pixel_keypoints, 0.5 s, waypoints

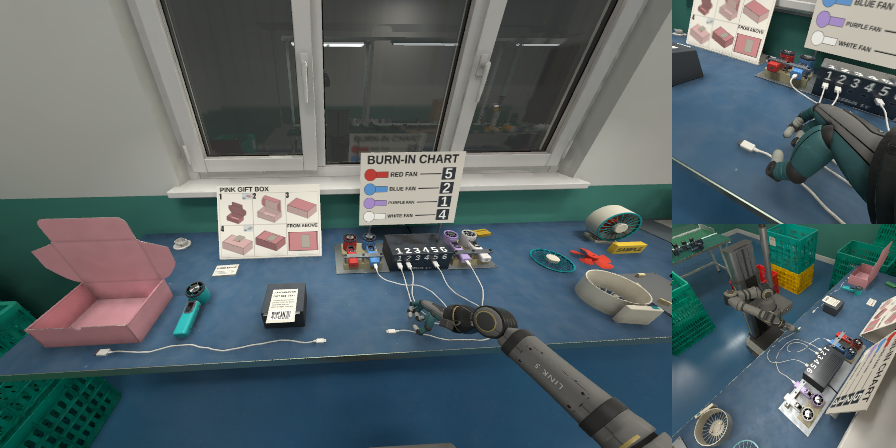R 213 283 640, -57 72 40, -8 -53 84, 12, tips 14 22 91, 14 57 91, 5 36 62. Base. Camera 617, 0 -85 -53

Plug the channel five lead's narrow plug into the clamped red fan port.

R586623518558666514554647525t500500500i500500500m500500500
